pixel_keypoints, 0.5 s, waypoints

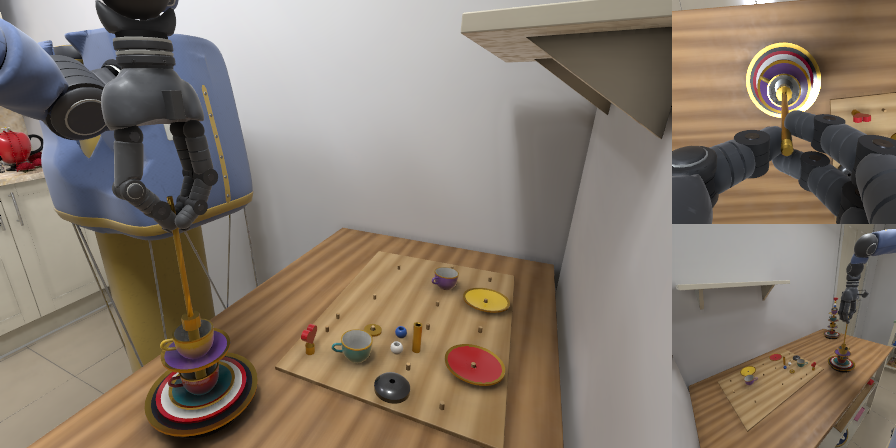R -211 -12 475, 2 94 35, 59 -29 75, 0, tips 0 -9 176, 15 10 178, -15 2 175. Base. Camera 475, -1 -94 -35

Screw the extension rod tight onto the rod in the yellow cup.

R316343496327485512341484479t500518491i500482492m500492496 B500500500
